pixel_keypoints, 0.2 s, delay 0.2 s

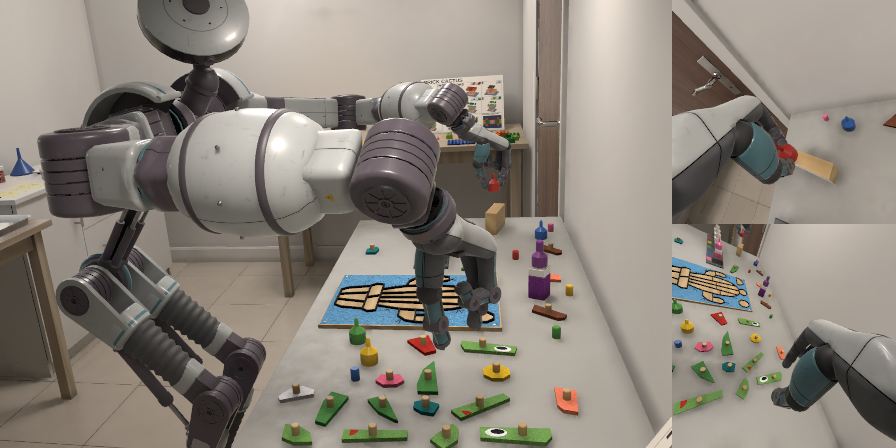R 154 125 802, 9 95 29, 76 -25 60, 25, tips 21 26 154, 23 89 155, 9 54 93. L 425 -115 1741, 9 95 29, -94 18 -30, 11, tips 22 -36 153, 23 -79 154, 9 -56 79. Base. Camera 557, -8 -95 -29

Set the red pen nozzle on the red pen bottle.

R618512500609657500632638500t500500500i501500500m500500500 L613366520611432521617430519t504472491i505528490m500500500 B500500500
